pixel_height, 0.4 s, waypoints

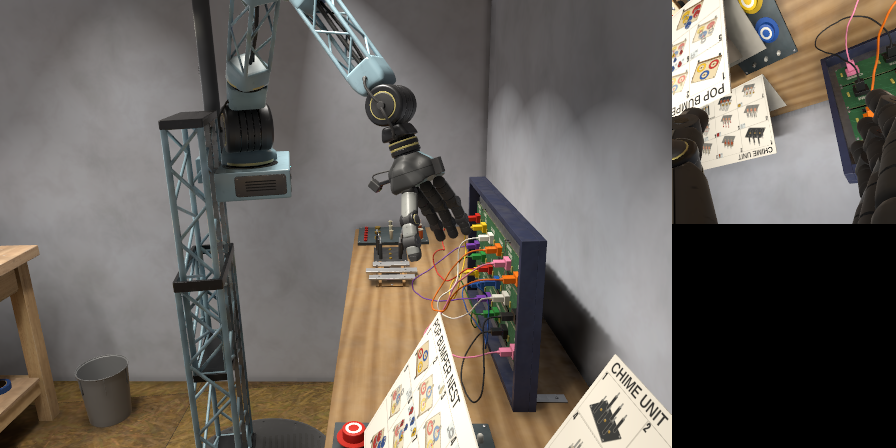R 180 335 1023, 27 94 -23, 57 4 82, 152, tips 0 -90 176, 30 88 178, 0 88 178, -30 88 178. Base. Camera 753, -1 28 96, 100 5 0

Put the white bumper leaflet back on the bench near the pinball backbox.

R436252408500529507473t500515500i500482500m500483500r500483500 B500500500
